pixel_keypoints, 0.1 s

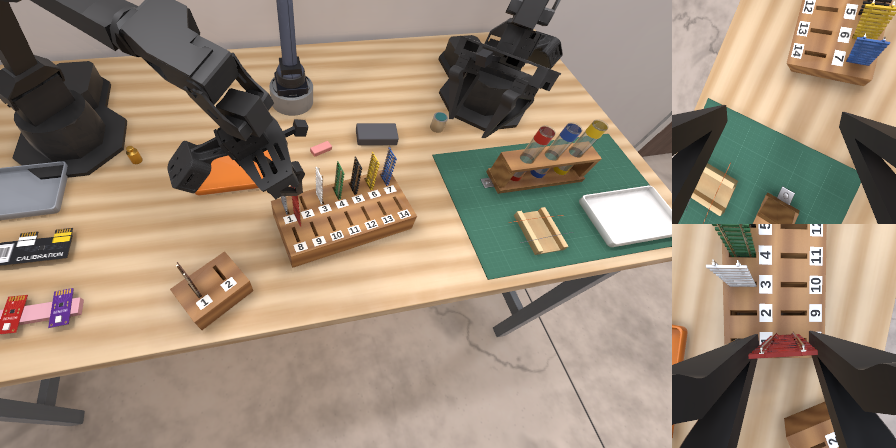R -66 -59 531, 28 44 85, 42 74 -52, 29. L 212 -161 562, -30 80 53, -54 -59 59, 66. Camera 588, 6 -52 -85

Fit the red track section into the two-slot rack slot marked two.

R385375475428445471436471477 L676223500
